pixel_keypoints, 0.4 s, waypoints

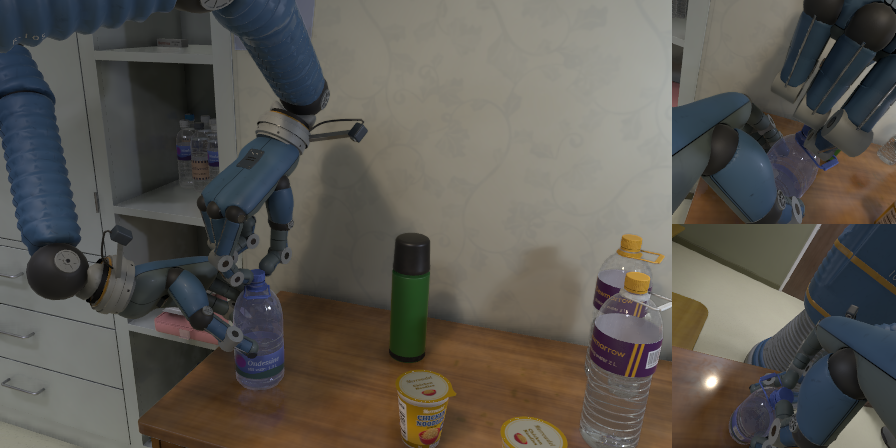R -130 85 952, -1 94 33, -67 24 -71, 9, tips 29 50 176, 32 97 178, 11 72 102, -19 68 90. L -131 173 981, 79 61 1, -23 32 -92, 72, tips 27 -26 198, 36 -123 199, 8 -123 200, -22 -117 194. Camera 583, 1 -94 -33

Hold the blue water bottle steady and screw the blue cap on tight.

R415475502427576504409586498t500493500i499507500m500500503r500499503 L362589501411672508427639494t499477497i500511498m500508499r500501500
